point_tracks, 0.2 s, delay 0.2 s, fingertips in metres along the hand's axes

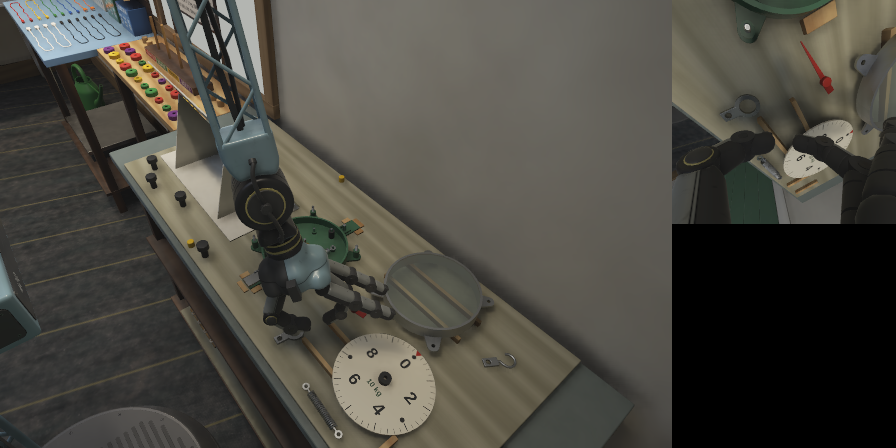R -32 176 762, 27 79 55, 96 -28 -7, 20, tips 0 -23 158, 30 124 158, 0 20 160, -30 124 158. Camera 722, 1 -72 -69
0: (295.7, 273.3, 0.696)
1: (306.3, 325.5, 0.764)
2: (328.1, 319.6, 0.761)
3 thumb: (0.000, -0.023, 0.158)
4 index: (0.030, 0.124, 0.158)
5 middle: (0.000, 0.020, 0.160)
6 ring: (-0.030, 0.124, 0.158)

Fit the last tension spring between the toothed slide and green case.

0: (287.5, 324.1, 0.640)
1: (303.6, 371.8, 0.712)
2: (324.2, 358.4, 0.719)
5 middle: (0.000, 0.021, 0.160)
6 ring: (-0.030, 0.125, 0.157)
